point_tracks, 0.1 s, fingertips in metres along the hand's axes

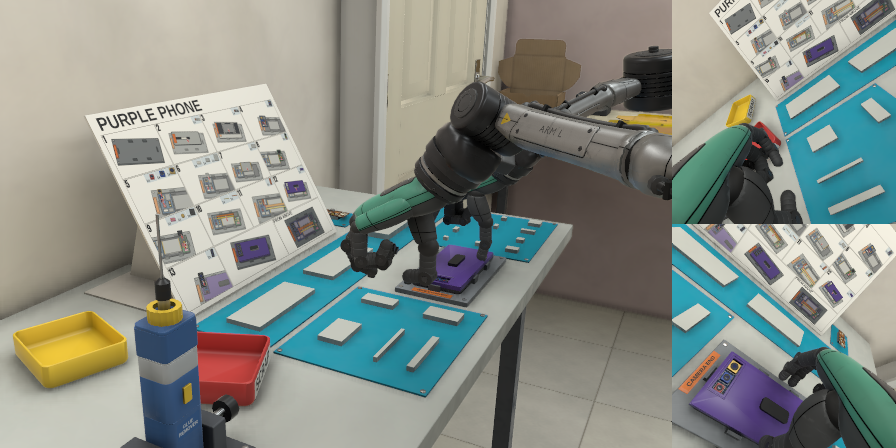R 187 36 1058, 0 94 34, -87 -17 46, 66, tips 15 6 124, 23 87 125, 6 87 125, -10 40 66, -21 39 60. L 60 67 764, -1 95 31, 91 13 -39, 17, tips 17 -24 107, 17 -69 108, 7 -43 74, -10 -41 66, -21 -39 60. Base. Camera 1263, 1 -95 -31
0: (460.3, 171.8, 1.017)
1: (482.1, 251.4, 1.038)
2: (429.3, 241.0, 1.078)
3 thumb: (0.015, 0.006, 0.124)
4 index: (0.023, 0.087, 0.125)
5 middle: (0.006, 0.087, 0.125)
6 ring: (-0.010, 0.040, 0.066)
7 little: (-0.021, 0.039, 0.060)
10: (391.4, 179.0, 0.726)
11: (403.6, 285.3, 0.757)
12: (372.5, 279.8, 0.771)
13 thumb: (0.017, -0.024, 0.107)
14 index: (0.017, -0.069, 0.108)
15 middle: (0.007, -0.043, 0.074)
16 ring: (-0.010, -0.041, 0.066)
17 little: (-0.021, -0.039, 0.060)
base: (0.000, 0.000, 0.000)

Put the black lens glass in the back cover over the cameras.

0: (460.4, 166.8, 1.015)
1: (482.1, 246.7, 1.036)
2: (429.6, 236.6, 1.076)
4 index: (0.024, 0.087, 0.125)
5 middle: (0.006, 0.088, 0.125)
10: (391.4, 179.2, 0.726)
11: (403.7, 285.4, 0.757)
12: (372.5, 279.9, 0.771)
16 ring: (-0.010, -0.041, 0.065)
17 little: (-0.021, -0.039, 0.059)
